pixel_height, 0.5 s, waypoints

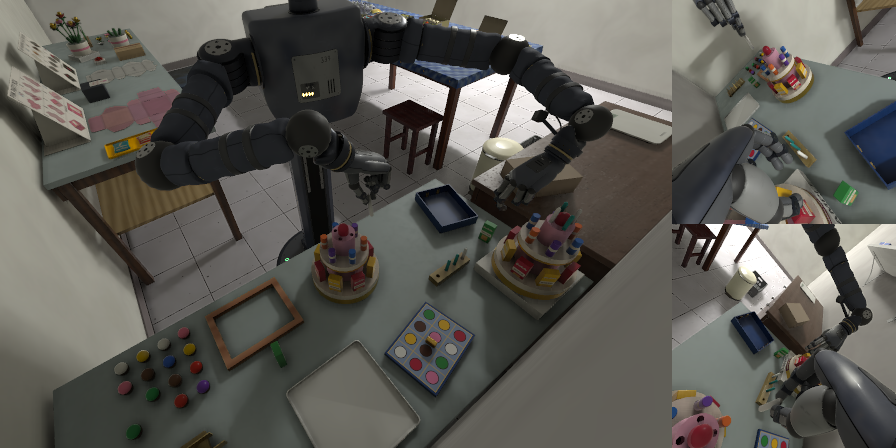R 49 446 499, 15 98 -10, 81 -7 58, 0, tips 15 37 124, 16 56 126, 6 44 68, -10 41 61, -21 40 55. L 411 548 576, 0 100 0, 94 0 35, 36, tips 15 -21 125, 24 -72 125, 7 -72 125, -10 -41 66, -21 -39 59. Base. Camera 740, -4 73 69, 100 5 0

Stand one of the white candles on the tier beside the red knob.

R329203266499477496501t500504499i500496498m500500500r500500500l500500500 L509200192500500500501t500501500i500499500m500500500l500500500 B500500500
